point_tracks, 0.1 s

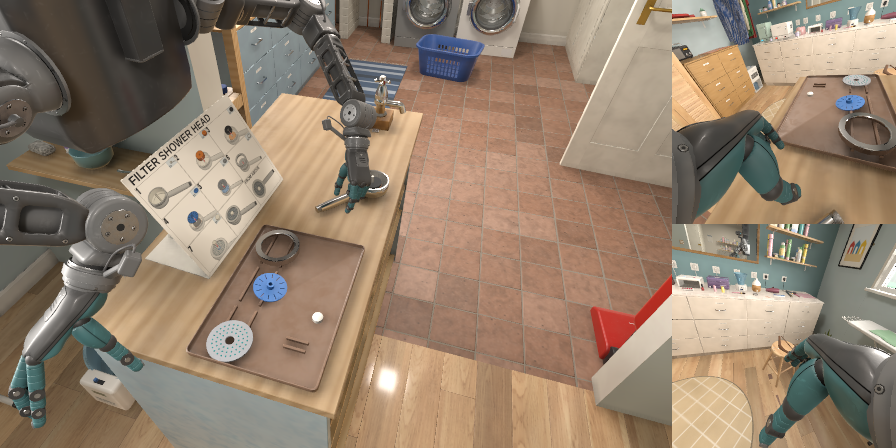R -321 213 524, 20 90 38, -79 38 -48, 96, tips 15 -12 123, 21 106 124, 4 106 125, -13 107 122. L 18 -63 1072, -34 75 57, -38 -66 65, 39, tips 14 -10 124, 15 -83 125, 7 -44 74, -10 -40 66. Base. Camera 784, 0 -72 -69
0: (43.3, 311.8, 0.478)
1: (133.7, 362.8, 0.552)
2: (36.6, 414.5, 0.496)
3: (0.015, -0.012, 0.123)
4: (0.021, 0.106, 0.124)
5: (0.004, 0.106, 0.125)
6: (-0.013, 0.107, 0.122)
10: (358.7, 161.3, 1.004)
11: (337.4, 192.3, 1.091)
12: (346.1, 206.1, 1.053)
13: (0.014, -0.010, 0.124)
14: (0.015, -0.083, 0.125)
15: (0.007, -0.044, 0.074)
16: (-0.010, -0.040, 0.066)
base: (0.000, 0.000, 0.000)

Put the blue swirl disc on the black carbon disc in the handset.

0: (43.1, 311.9, 0.478)
1: (133.6, 362.8, 0.552)
2: (36.5, 414.5, 0.497)
10: (352.3, 173.9, 0.982)
11: (326.4, 204.0, 1.061)
12: (335.4, 218.8, 1.024)
